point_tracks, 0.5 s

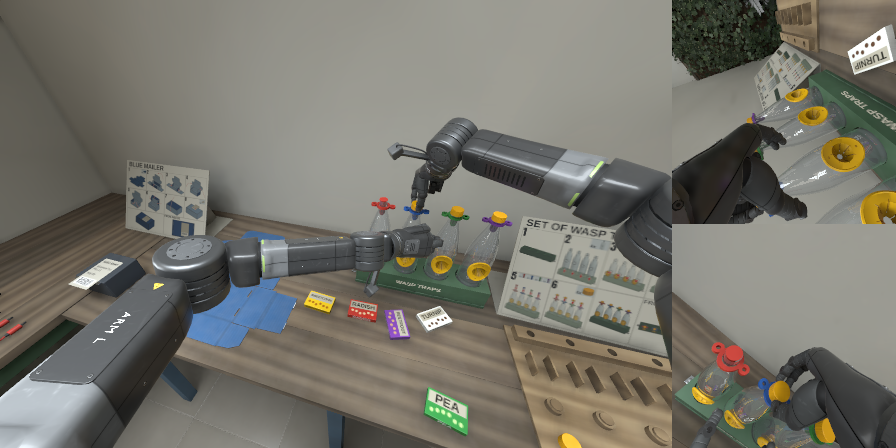R 225 -55 646, 1 81 58, 19 -57 80, 23, tips 15 29 124, 24 67 125, 6 66 125, -10 42 56, -22 42 51. L 208 38 642, 24 -24 94, -97 -15 21, 86, tips 15 4 125, 23 -97 126, 6 -97 125, -10 -40 66, -22 -39 60. Base. Head 0 36. Camera 647, 0 -81 -59
0: (427.0, 160.5, 0.577)
1: (418.0, 207.1, 0.629)
2: (416.6, 199.1, 0.664)
3: (0.015, 0.029, 0.124)
4: (0.024, 0.067, 0.125)
5: (0.006, 0.066, 0.125)
6: (-0.010, 0.042, 0.056)
7: (-0.022, 0.042, 0.051)
10: (415.3, 252.5, 0.529)
11: (392.0, 233.7, 0.653)
12: (432.2, 240.1, 0.631)
13: (0.015, 0.004, 0.125)
14: (0.023, -0.097, 0.126)
15: (0.006, -0.097, 0.125)
16: (-0.010, -0.040, 0.066)
17: (-0.022, -0.039, 0.060)
base: (0.000, 0.000, 0.000)
head: (0.002, 0.627)

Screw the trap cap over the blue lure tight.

0: (426.4, 160.3, 0.580)
1: (418.1, 205.4, 0.638)
2: (416.4, 200.2, 0.661)
3: (0.016, 0.044, 0.120)
4: (0.023, 0.059, 0.123)
5: (0.006, 0.059, 0.123)
6: (-0.011, 0.043, 0.056)
10: (415.4, 252.4, 0.529)
11: (392.1, 233.7, 0.653)
12: (432.3, 240.1, 0.632)
13: (0.015, 0.003, 0.125)
14: (0.023, -0.098, 0.126)
17: (-0.021, -0.039, 0.060)
head: (0.004, 0.629)
